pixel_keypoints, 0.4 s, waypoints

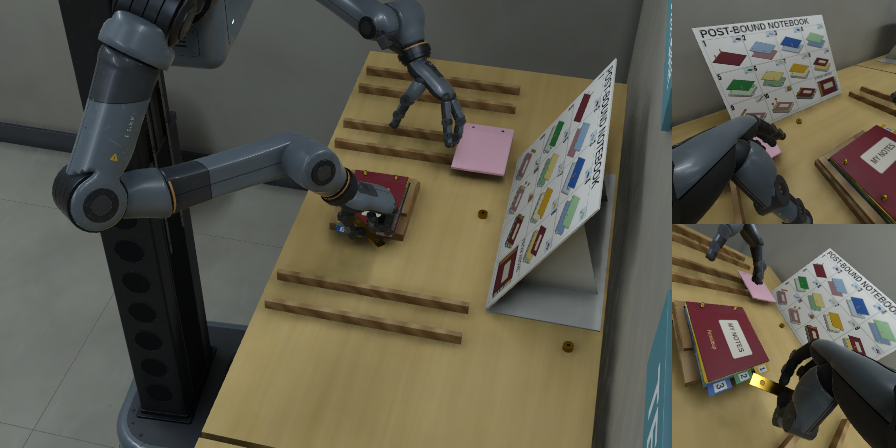R 61 17 1786, 2 75 66, 95 -23 22, 4, tips 17 30 108, 25 56 109, 6 45 65, -13 42 58. L 169 -180 1982, -23 93 29, -90 -32 30, 96, tips 17 12 122, 29 -105 124, 6 -107 125, -18 -106 121. Base. Camera 1288, -2 -74 -67

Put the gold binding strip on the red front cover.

R537392531534475529541468531t501504498i500496498m500500500r500500500 L602271500t500501500i500500500m500499500r500499500 B500500500
